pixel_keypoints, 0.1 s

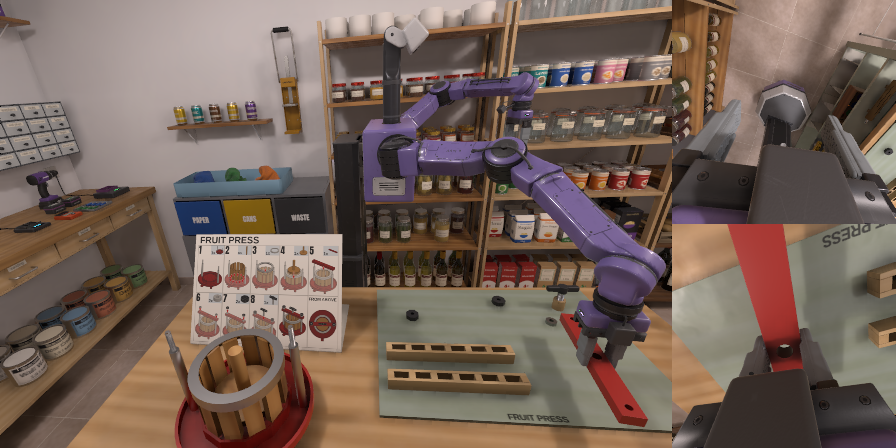R 523 270 635, 6 91 40, -97 -4 24, 36. L 730 -335 1283, 7 91 40, 4 40 -92, 94. Base. Camera 625, -7 -91 -40

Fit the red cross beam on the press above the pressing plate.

R772626497761698504749696490 L681328499684378499669372499 B465501466
